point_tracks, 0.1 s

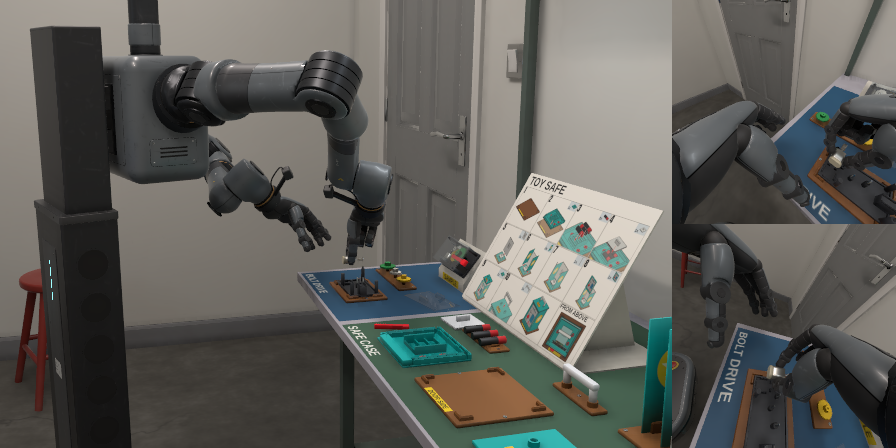R 37 72 1716, -18 96 22, 9 -21 97, 5, tips 17 33 123, 25 62 124, 6 45 63, -14 43 56. L -49 42 1762, 54 84 -4, -29 14 -95, 96, tips 17 13 122, 29 -106 123, 6 -107 125, -18 -107 121. Base. Camera 508, 0 -98 -21
0: (361.4, 203.2, 1.689)
1: (351.0, 256.5, 1.704)
2: (351.8, 253.7, 1.728)
3: (0.017, 0.033, 0.123)
4: (0.025, 0.062, 0.124)
5: (0.006, 0.045, 0.063)
6: (-0.014, 0.043, 0.056)
10: (285.7, 197.1, 1.767)
11: (305.4, 245.4, 1.707)
12: (321.6, 237.3, 1.817)
13: (0.017, 0.013, 0.122)
14: (0.029, -0.106, 0.123)
15: (0.006, -0.107, 0.125)
16: (-0.018, -0.107, 0.121)
base: (0.000, 0.000, 0.000)

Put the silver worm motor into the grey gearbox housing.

0: (359.8, 209.4, 1.691)
1: (349.8, 262.5, 1.706)
2: (349.8, 260.2, 1.726)
3: (0.019, 0.041, 0.121)
4: (0.024, 0.054, 0.122)
6: (-0.013, 0.043, 0.057)
10: (285.7, 197.1, 1.767)
11: (305.3, 245.4, 1.707)
12: (321.6, 237.3, 1.816)
